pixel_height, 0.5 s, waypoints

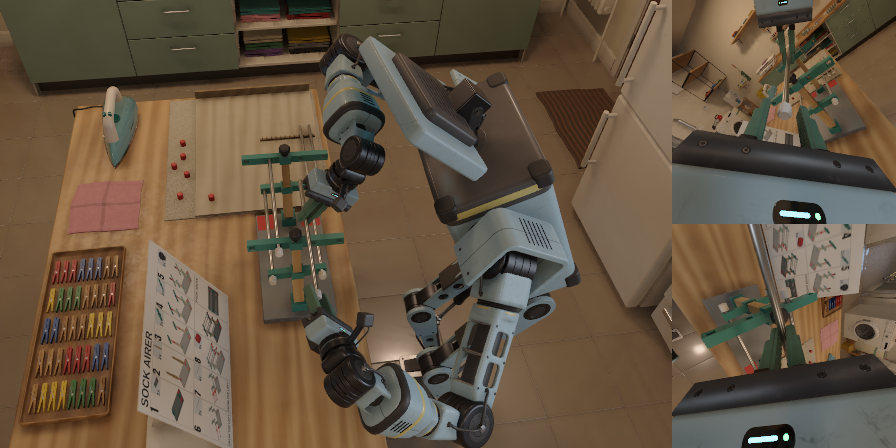R -49 1041 920, -57 82 -9, -81 -58 -12, 9. L -21 1043 710, -30 11 95, 57 82 9, 38. Base. Camera 1384, 1 76 65, 100 -2 0

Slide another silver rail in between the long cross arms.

R305216343500500500491 L315295341500500500462 B500500500
